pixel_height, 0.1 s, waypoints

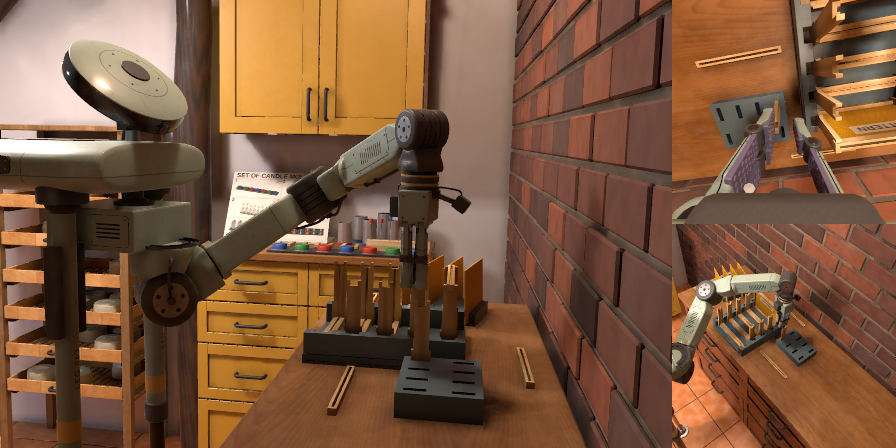R 140 230 1176, -1 100 1, 33 0 94, 24. Base. Camera 411, 0 12 99, 100 -2 0

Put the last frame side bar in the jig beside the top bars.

R422282172499482499500 B500500500
